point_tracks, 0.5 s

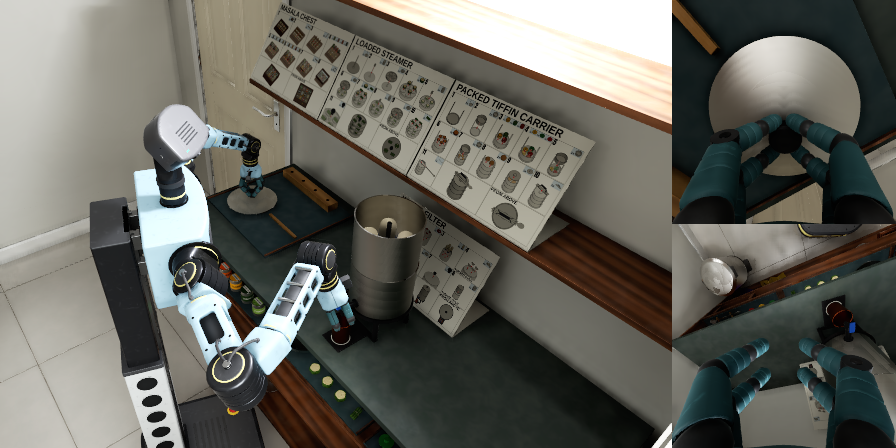R 10 226 1300, 24 70 68, -33 -59 73, 30, tips 19 -23 131, 19 23 131, -19 23 131, -19 -23 131. L -341 -133 2166, -5 78 62, -100 -4 -3, 3, tips 20 9 128, 19 -10 130, -19 -12 130, -19 14 130. Base. Camera 1317, 5 -78 -62
0: (327.2, 285.3, 1.218)
1: (342.8, 323.3, 1.281)
2: (335.8, 308.4, 1.318)
3: (0.019, -0.023, 0.131)
4: (0.019, 0.023, 0.131)
5: (-0.019, 0.023, 0.131)
6: (-0.019, -0.023, 0.131)
10: (249.7, 165.3, 2.091)
11: (248.3, 190.2, 2.165)
12: (254.0, 190.4, 2.166)
13: (0.020, 0.009, 0.128)
14: (0.019, -0.010, 0.130)
15: (-0.019, -0.012, 0.130)
16: (-0.019, 0.014, 0.130)
base: (0.000, 0.000, 0.000)

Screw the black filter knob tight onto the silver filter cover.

0: (327.3, 285.4, 1.218)
1: (342.9, 323.3, 1.281)
2: (335.9, 308.5, 1.318)
3: (0.018, -0.024, 0.131)
4: (0.019, 0.024, 0.131)
10: (250.3, 165.8, 2.092)
11: (249.3, 190.8, 2.166)
12: (254.2, 191.0, 2.166)
13: (0.019, 0.000, 0.124)
14: (0.019, 0.011, 0.119)
15: (-0.019, 0.009, 0.119)
16: (-0.019, -0.008, 0.120)
